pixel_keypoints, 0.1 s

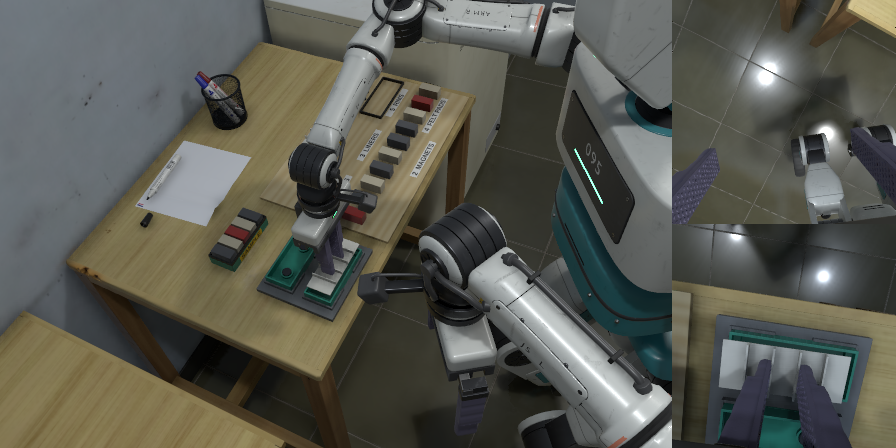R -7 67 1195, 11 60 79, -45 74 -50, 26. L 139 177 782, 10 61 79, -13 -78 62, 128. Base. Camera 1036, -10 -61 -79

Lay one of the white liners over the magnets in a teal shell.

R487499500500546498490570501 L617643500 B500500500
